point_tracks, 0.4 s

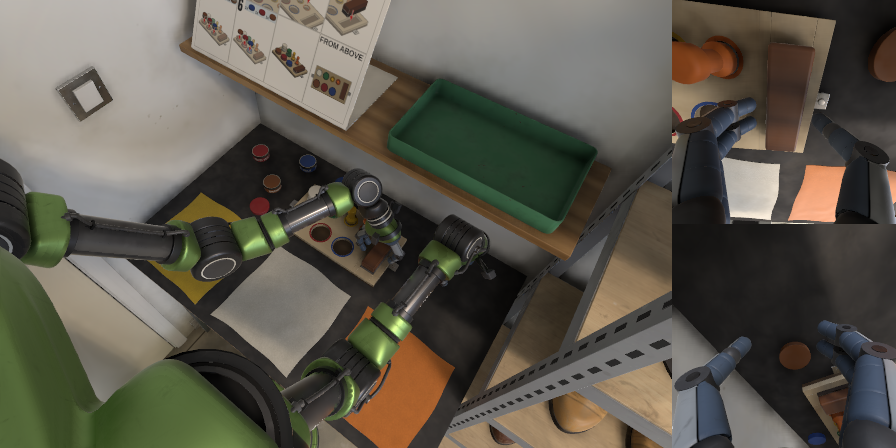R 300 113 1016, -1 53 85, -85 45 -29, 73, tips 0 -46 145, 12 45 146, -12 44 146. L 111 72 1067, -2 52 85, 81 50 -29, 61, tips 0 40 145, 12 -38 146, -12 -38 146. Base. Camera 991, 1 -52 -85
0: (468.8, 245.4, 0.914)
1: (468.9, 259.5, 1.029)
2: (440.4, 277.4, 1.002)
3: (0.000, -0.046, 0.145)
4: (0.012, 0.045, 0.146)
5: (-0.012, 0.044, 0.146)
10: (382.4, 226.7, 0.965)
11: (390.3, 258.4, 1.055)
12: (364.2, 242.3, 1.079)
13: (0.000, 0.040, 0.145)
14: (0.012, -0.038, 0.146)
15: (-0.012, -0.038, 0.146)
base: (0.000, 0.000, 0.000)

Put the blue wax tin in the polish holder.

0: (468.7, 245.3, 0.914)
1: (468.9, 259.5, 1.029)
2: (440.3, 277.4, 1.002)
5: (-0.012, 0.045, 0.146)
10: (362.6, 213.6, 0.952)
11: (374.3, 245.8, 1.044)
12: (344.2, 231.7, 1.064)
13: (0.000, 0.043, 0.145)
14: (0.012, -0.042, 0.146)
15: (-0.012, -0.042, 0.146)
